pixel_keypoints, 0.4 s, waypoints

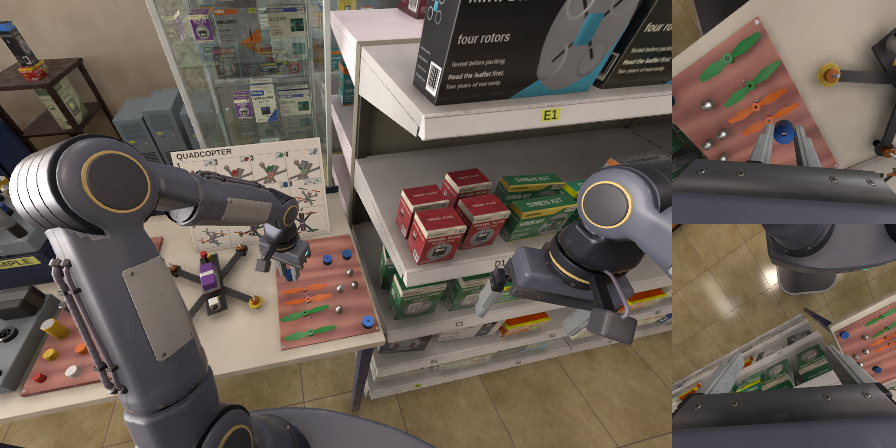R 275 134 423, 0 70 71, -97 -16 16, 110. L -118 124 739, 0 69 72, -92 -29 28, 26. Base. Camera 701, 0 -70 -72

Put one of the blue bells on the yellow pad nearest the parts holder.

R735563500736651500641622500 L406546452413589453420593462 B500500500
